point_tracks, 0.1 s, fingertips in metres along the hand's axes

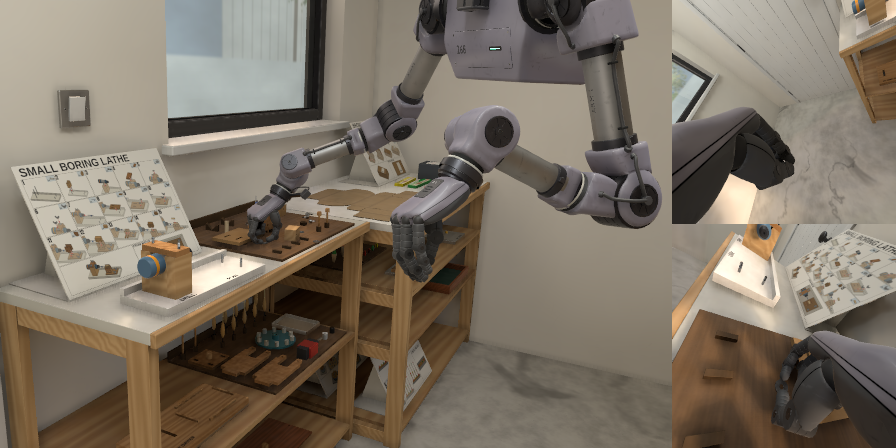R -204 56 1707, -4 97 25, -83 11 -55, 5, tips 16 31 108, 22 59 109, 5 44 67, -11 40 59, -27 38 54. L 119 68 881, 4 99 11, 96 -6 27, 0, tips 15 -41 124, 21 -51 125, 5 -50 125, -11 -51 122, -29 -52 109. Base. Camera 493, 4 -97 -25
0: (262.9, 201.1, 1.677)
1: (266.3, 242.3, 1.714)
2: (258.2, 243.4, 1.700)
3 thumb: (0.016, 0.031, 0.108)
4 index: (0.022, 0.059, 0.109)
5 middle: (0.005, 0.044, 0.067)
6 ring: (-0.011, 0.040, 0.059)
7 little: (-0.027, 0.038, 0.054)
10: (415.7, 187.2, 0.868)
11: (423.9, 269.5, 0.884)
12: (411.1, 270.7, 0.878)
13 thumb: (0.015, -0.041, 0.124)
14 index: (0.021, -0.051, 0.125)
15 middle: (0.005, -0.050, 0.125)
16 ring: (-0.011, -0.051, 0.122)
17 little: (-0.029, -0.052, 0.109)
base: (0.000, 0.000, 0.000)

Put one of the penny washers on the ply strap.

0: (263.2, 199.3, 1.676)
1: (265.7, 240.7, 1.711)
2: (259.4, 241.6, 1.700)
3 thumb: (0.017, 0.036, 0.106)
4 index: (0.022, 0.055, 0.108)
5 middle: (0.005, 0.044, 0.066)
6 ring: (-0.011, 0.041, 0.058)
7 little: (-0.027, 0.039, 0.053)
10: (415.8, 187.2, 0.868)
11: (424.1, 269.5, 0.884)
12: (411.3, 270.7, 0.878)
13 thumb: (0.015, -0.044, 0.122)
14 index: (0.021, -0.049, 0.125)
15 middle: (0.005, -0.049, 0.125)
